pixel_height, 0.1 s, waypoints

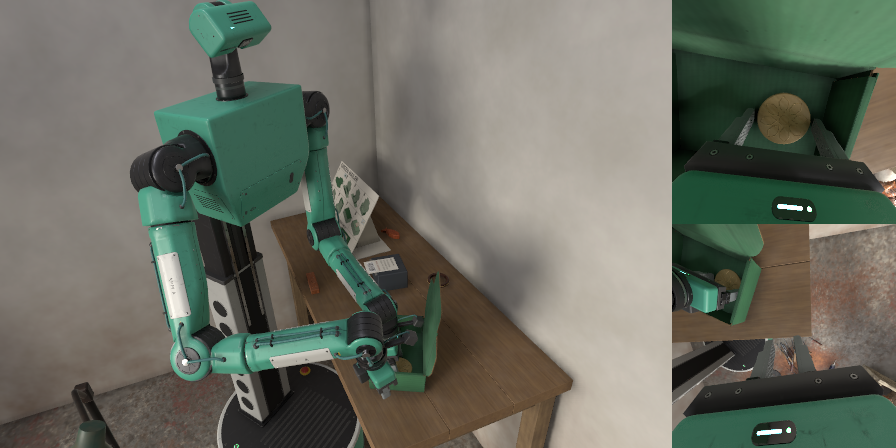R 30 838 687, 13 98 17, 41 10 -91, 28. L 89 993 885, 20 98 -4, -17 0 -99, 85. Base. Camera 1016, -5 50 87, 100 9 0

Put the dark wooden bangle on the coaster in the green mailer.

R381385178500501499500 L396339111500500500500 B500500500
